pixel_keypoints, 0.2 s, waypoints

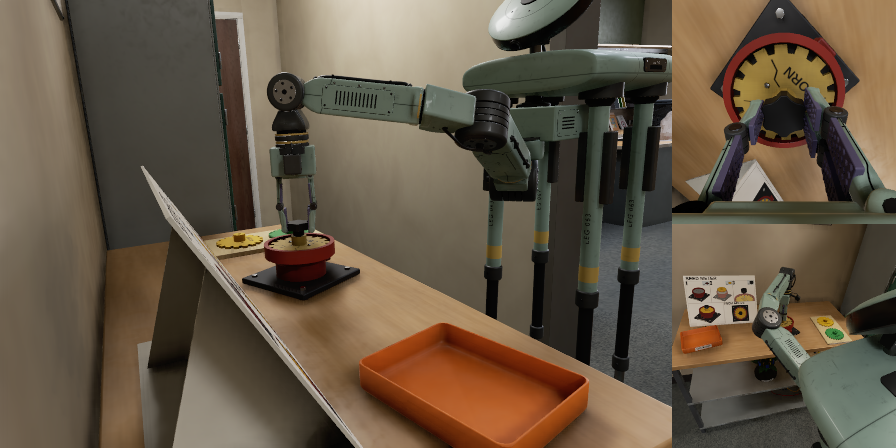R -75 -4 909, 5 97 23, 100 -6 3, 39. Camera 317, -5 -97 -22

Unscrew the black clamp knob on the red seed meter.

R457406499456498494466495504
